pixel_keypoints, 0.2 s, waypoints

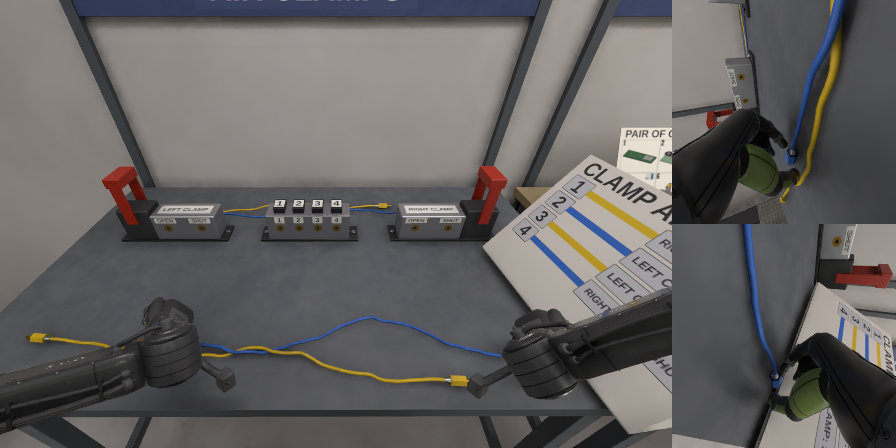R 402 236 532, 77 55 34, 4 -56 83, 20, tips 15 23 124, 15 71 125, 6 43 74, -10 40 66, -21 39 60. L -347 220 556, -77 50 40, -7 56 -83, 19, tips 15 -23 125, 15 -71 125, 6 -44 75, -10 -40 66, -21 -39 60. Base. Head 0 37. Camera 532, 0 -79 -61

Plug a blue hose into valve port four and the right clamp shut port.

R680652508721707512711681503t500500500i500500500m500500500r500500500l500500500 L354639508314687508325660508t499500500i500500500m500500500r500500500l501500499 B500500500
